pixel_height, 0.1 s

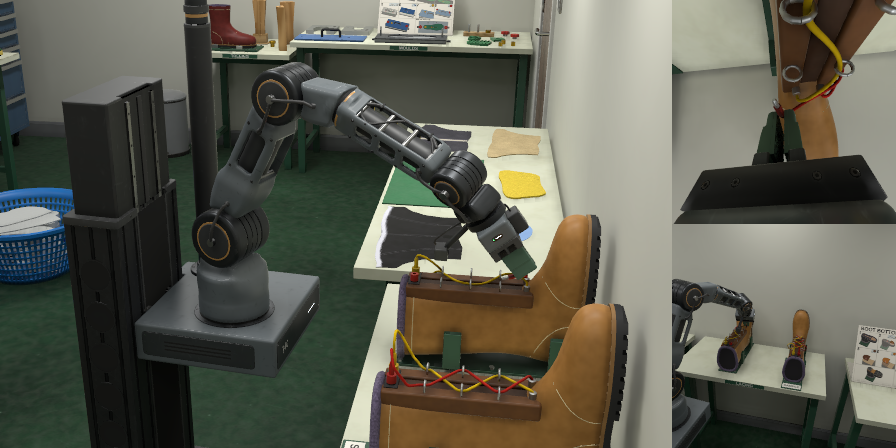R 309 595 1336, 60 80 -3, 5 1 100, 6. Base. Camera 799, 0 36 93, 100 0 0

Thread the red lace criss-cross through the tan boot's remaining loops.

R522268192500500500494 B500500500
